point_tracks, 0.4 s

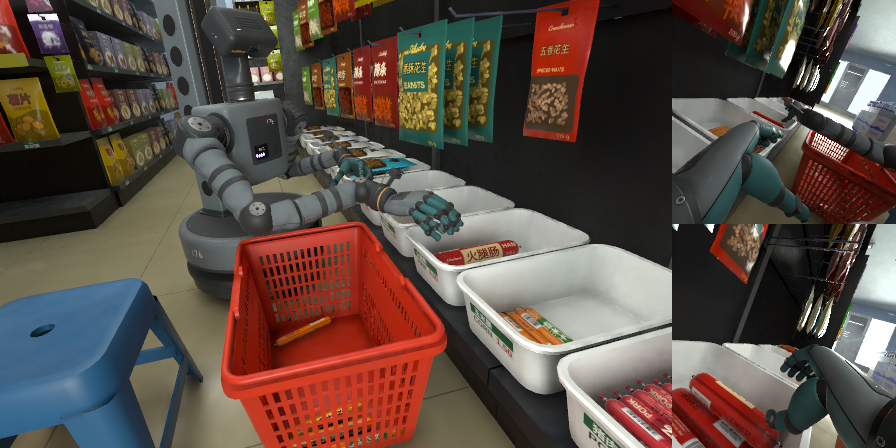R 236 12 757, 68 73 -7, 31 -38 -87, 58, tips 15 10 124, 21 83 125, 4 83 125, -13 84 121, -27 86 109. L 35 -125 1063, -32 73 -60, -80 12 58, 96, tips 15 12 123, 21 -106 124, 4 -106 125, -13 -107 122, -28 -104 102. Camera 591, -9 -92 -38
0: (405.8, 188.3, 0.765)
1: (434.4, 234.7, 0.791)
2: (455.6, 221.6, 0.722)
3: (0.015, 0.010, 0.124)
4: (0.021, 0.083, 0.125)
5: (0.004, 0.083, 0.125)
6: (-0.013, 0.084, 0.121)
7: (-0.027, 0.086, 0.109)
10: (357.7, 157.1, 1.134)
11: (331.2, 185.3, 1.097)
12: (362.7, 178.0, 1.029)
13: (0.015, 0.012, 0.123)
14: (0.021, -0.106, 0.124)
15: (0.004, -0.106, 0.125)
16: (-0.013, -0.107, 0.122)
17: (-0.028, -0.104, 0.102)

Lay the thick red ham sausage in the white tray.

0: (390.6, 177.6, 0.744)
1: (422.7, 225.1, 0.765)
2: (443.2, 207.9, 0.699)
4: (0.021, 0.084, 0.125)
5: (0.004, 0.084, 0.125)
6: (-0.012, 0.084, 0.121)
10: (357.7, 157.2, 1.134)
11: (331.2, 185.4, 1.097)
12: (362.7, 178.1, 1.029)
